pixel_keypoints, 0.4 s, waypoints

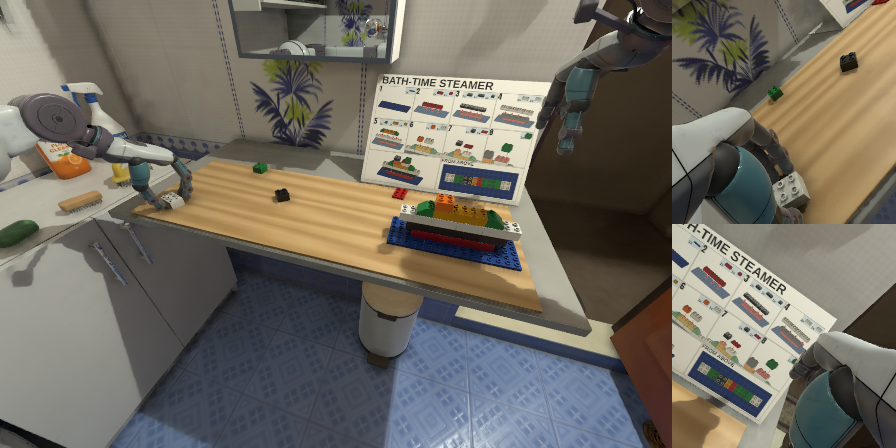R 423 -179 513, 0 79 61, 30 -58 76, 85, tips 21 -14 152, 22 130 152, 9 55 93. L -418 -70 667, 2 76 65, -58 54 -62, 41, tips 22 -27 153, 34 -88 154, 9 -88 155. Base. Head 11 38. Camera 385, 0 -79 -61

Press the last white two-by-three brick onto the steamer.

R749254501723375505706351497t500499500i500500500m500500500 L313392502329464513343453491t500494500i500508500m500508500 B500500500
